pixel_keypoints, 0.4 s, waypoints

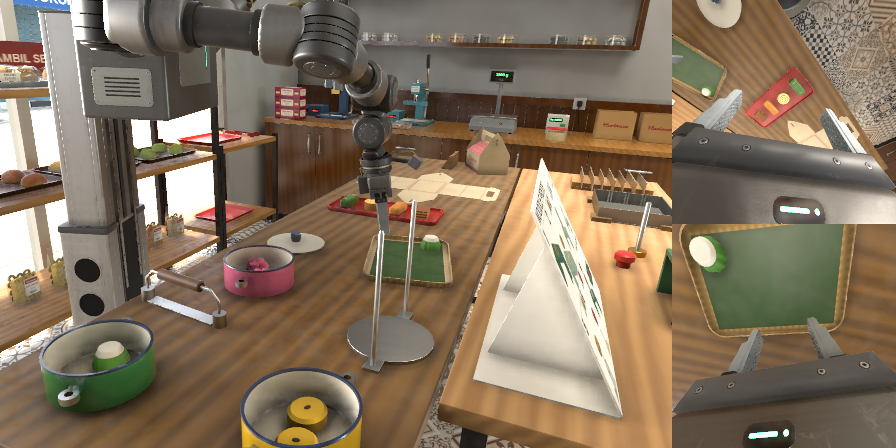R 106 -1 1102, 13 94 30, -2 31 -95, 64. L -8 -384 1355, -3 95 31, -21 -31 93, 110. Camera 436, 3 -95 -31

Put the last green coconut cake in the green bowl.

R587422576586482578604498589 L497222500
